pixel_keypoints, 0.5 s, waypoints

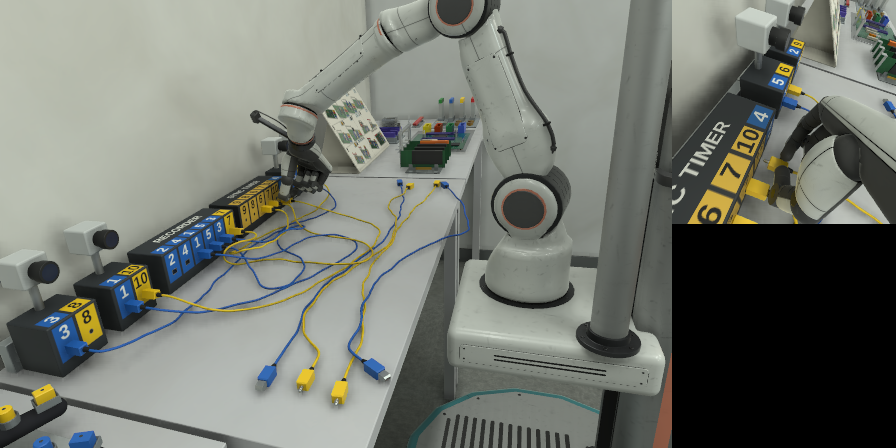R -125 -63 1292, -30 89 34, 38 -22 90, 1, tips 25 50 155, 26 81 157, 9 64 89, -14 61 79, -31 59 72. Base. Camera 429, -8 -93 -36

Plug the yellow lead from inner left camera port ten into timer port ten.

R461398491452462502454460496t501506497i501495498m500500500r500500500l500500500 B500500500
